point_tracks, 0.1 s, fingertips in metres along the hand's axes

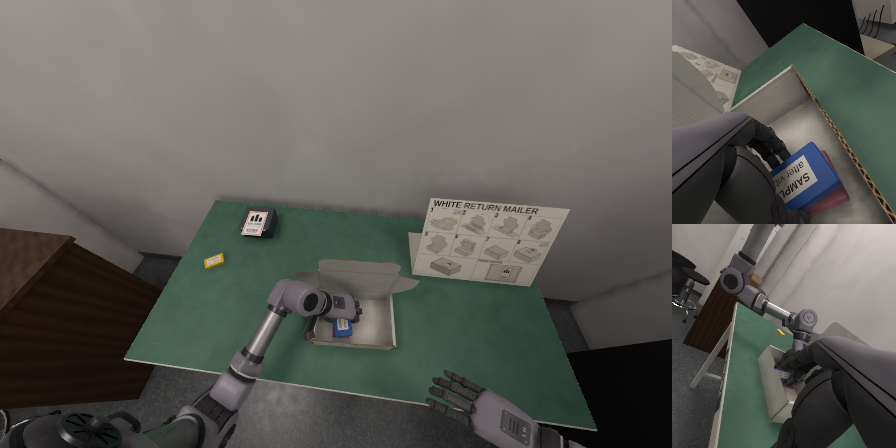R 255 405 479, -29 41 86, -81 -59 0, 96, tips 15 -12 123, 26 106 124, 5 106 125, -16 106 122, -39 101 104. L 21 306 721, 0 58 81, -100 7 -5, 55, tips 15 -11 124, 24 -81 126, 5 -81 125, -14 -80 122, -34 -75 109. Base. Camera 1649, 0 -58 -81
0: (508.3, 435.5, 0.376)
1: (476.2, 428.4, 0.479)
2: (432.4, 396.2, 0.480)
3 thumb: (0.015, -0.012, 0.123)
4 index: (0.026, 0.106, 0.124)
5 middle: (0.005, 0.106, 0.125)
6 ring: (-0.016, 0.106, 0.122)
7 little: (-0.039, 0.101, 0.104)
10: (342.5, 307.9, 0.623)
11: (329.8, 319.0, 0.719)
12: (353.0, 316.9, 0.723)
13 thumb: (0.015, -0.011, 0.124)
14 index: (0.024, -0.081, 0.126)
15 middle: (0.005, -0.081, 0.125)
16 ring: (-0.014, -0.080, 0.122)
17 little: (-0.034, -0.075, 0.109)
base: (0.000, 0.000, 0.000)

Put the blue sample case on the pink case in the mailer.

0: (508.3, 435.5, 0.376)
1: (476.2, 428.3, 0.479)
2: (432.5, 396.3, 0.480)
4 index: (0.025, 0.105, 0.124)
6 ring: (-0.017, 0.106, 0.122)
7 little: (-0.040, 0.102, 0.104)
10: (342.5, 307.9, 0.624)
11: (328.2, 319.2, 0.719)
12: (354.6, 316.8, 0.723)
13 thumb: (0.015, -0.004, 0.124)
14 index: (0.025, -0.087, 0.126)
15 middle: (0.005, -0.088, 0.125)
16 ring: (-0.015, -0.087, 0.122)
17 little: (-0.035, -0.081, 0.109)
